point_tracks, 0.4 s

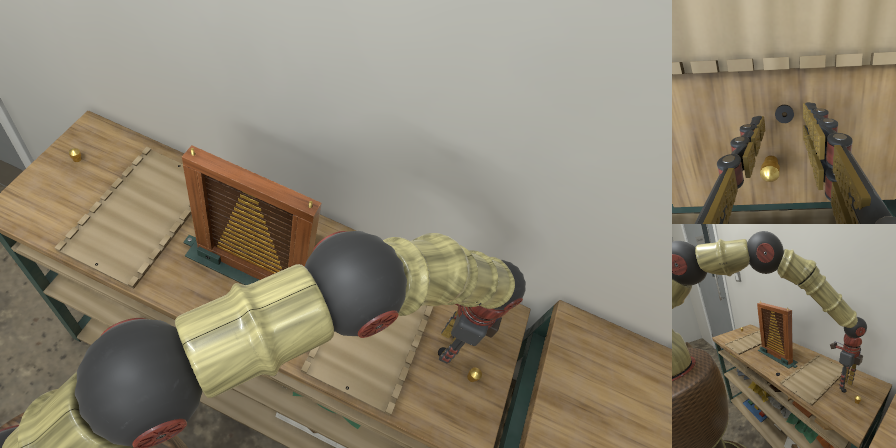R 237 251 1135, -12 54 83, 41 -73 54, 42. Base. Camera 1103, 12 -55 -83
0: (467.9, 321.2, 1.036)
1: (444.6, 357.0, 1.119)
2: (453.7, 331.3, 1.152)
base: (0.000, 0.000, 0.000)

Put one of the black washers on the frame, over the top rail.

0: (464.4, 325.2, 1.054)
1: (441.7, 360.2, 1.137)
2: (450.7, 334.8, 1.171)
